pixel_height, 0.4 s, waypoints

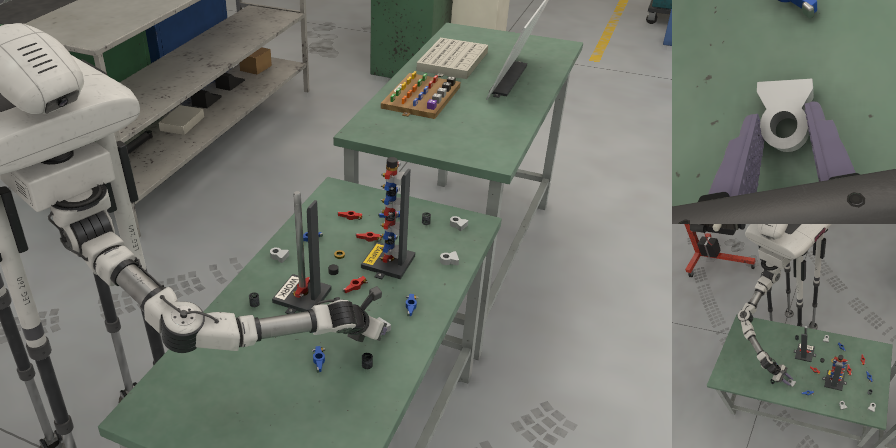R 79 1332 1413, 40 71 58, 82 0 -57, 33. Base. Camera 1354, -1 58 82, 100 2 0

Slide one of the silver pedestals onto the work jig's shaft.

R374313067501501500468 B500500500
